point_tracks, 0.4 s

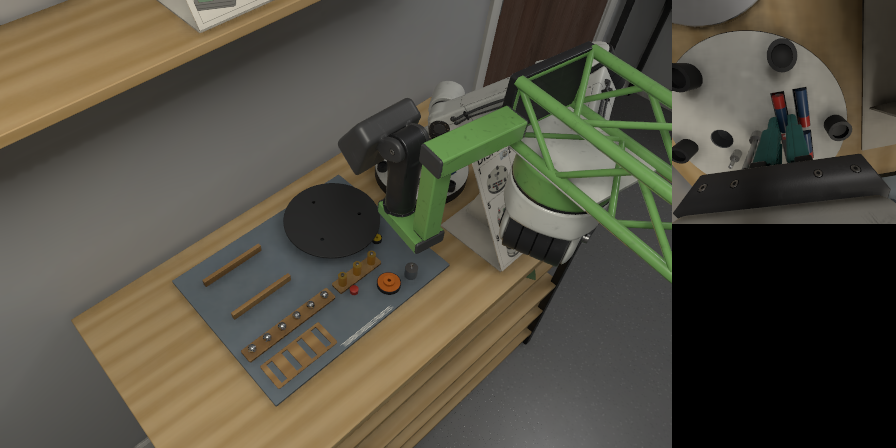R 263 -146 1511, 1 63 77, 60 62 -51, 13. Base. Camera 1120, -1 -63 -77
0: (440.4, 133.7, 1.418)
1: (430.3, 164.4, 1.519)
2: (438.8, 171.4, 1.503)
base: (0.000, 0.000, 0.000)

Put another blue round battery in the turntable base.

0: (440.3, 134.1, 1.419)
1: (428.3, 163.2, 1.524)
2: (440.7, 173.4, 1.500)
